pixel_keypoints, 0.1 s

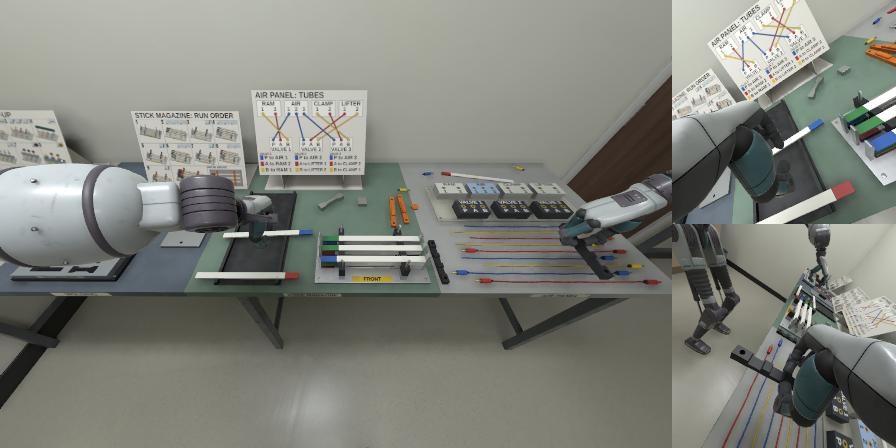R 613 51 579, 0 68 74, -100 -3 2, 4, tips 25 40 133, 27 73 134, 9 56 79. L -189 32 616, 1 67 74, 2 74 -67, 11, tips 24 -36 133, 26 -81 135, 9 -54 93. Base. Head 0 48. Camera 1437, 0 -67 -74

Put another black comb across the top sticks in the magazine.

R777478500738528500732528500t501505498i501494497m500499501 Lt500500500i500500500m500499499 B500474501 E500500
